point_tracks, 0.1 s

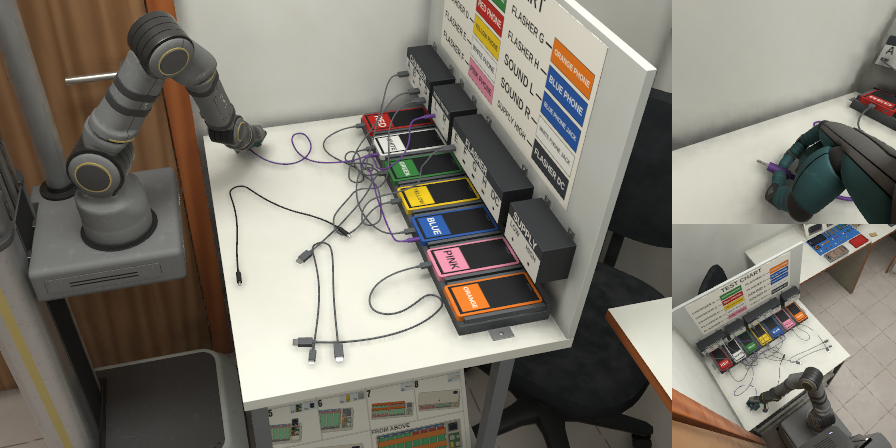R -213 -179 1681, -33 39 86, 77 -43 48, 0, tips 15 30 90, 16 46 91, 5 37 55. Base. Camera 1760, -1 -76 -65
0: (256.8, 121.4, 1.577)
1: (241.6, 148.9, 1.676)
2: (248.6, 145.8, 1.686)
3: (0.015, 0.030, 0.090)
4: (0.016, 0.046, 0.091)
5: (0.005, 0.037, 0.055)
base: (0.000, 0.000, 0.000)

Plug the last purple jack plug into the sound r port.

0: (256.3, 113.7, 1.565)
1: (241.0, 141.9, 1.663)
2: (248.1, 138.8, 1.673)
3: (0.015, 0.032, 0.089)
4: (0.016, 0.044, 0.090)
5: (0.005, 0.038, 0.054)
